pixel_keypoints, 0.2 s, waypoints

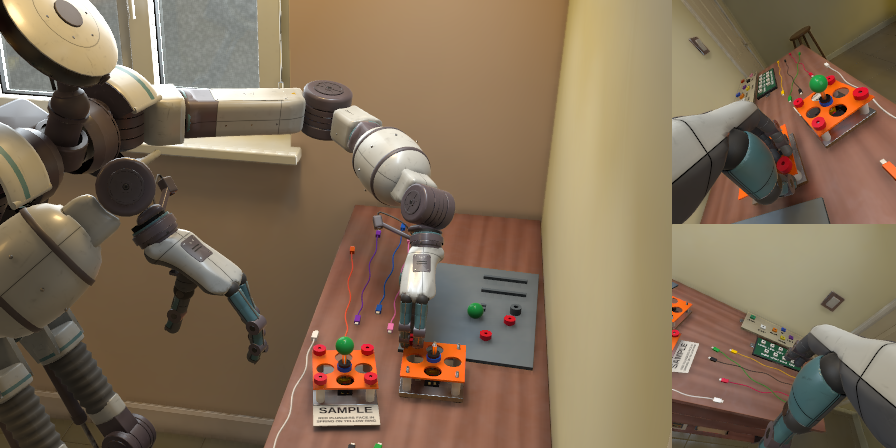R -177 161 1323, -1 89 45, 92 19 -35, 119, tips 21 -14 152, 30 130 154, 6 130 155. L 148 213 1771, -2 93 38, 7 -38 92, 29, tips 21 -34 153, 34 -83 155, 9 -84 154. Base. Camera 1059, 1 -89 -45

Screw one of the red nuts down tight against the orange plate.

R374556499339647499421679499 L574578500571654498576669501t500500500i500501500m500501501 B500500500
